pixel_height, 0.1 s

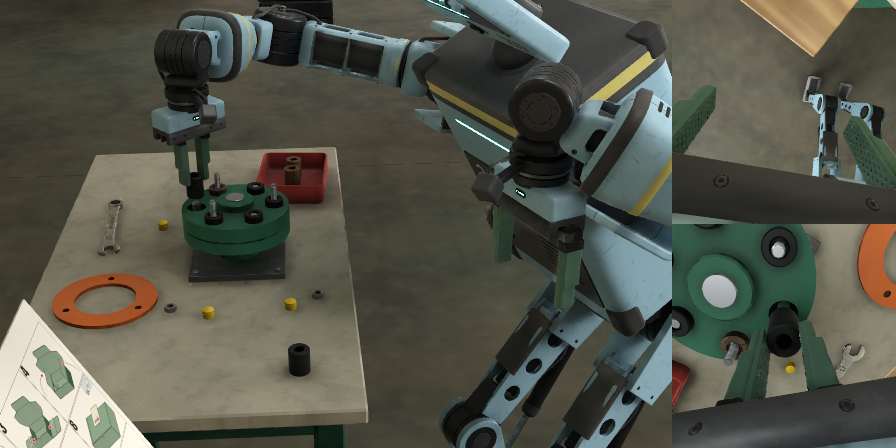R -246 656 1535, 0 100 1, -73 1 -68, 26. L 216 567 1021, 0 100 0, -43 0 90, 110. Base. Camera 817, -1 44 90, 100 2 0

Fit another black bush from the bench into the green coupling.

R193178152500500500496 L531272250
